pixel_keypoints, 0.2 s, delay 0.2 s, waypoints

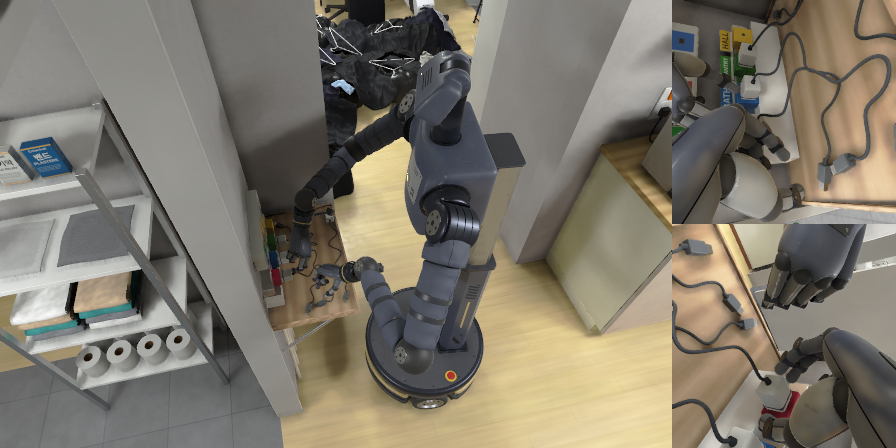R -141 127 1528, -45 63 63, 31 77 -55, 43, tips 17 18 124, 23 77 126, 6 76 125, -10 41 60, -22 40 55. L -45 218 1494, -44 78 45, 57 63 -53, 15, tips 15 -26 125, 15 -68 125, 6 -44 74, -10 -40 66, -21 -39 60. Base. Camera 1385, -6 -63 -78

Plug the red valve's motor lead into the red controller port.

R477502506462524508465544511t498500500i500499500m500500500r500500504l501499503 L504566518488611513483595518t500500500i500500500m500500500r500500500l500500500 B500500500
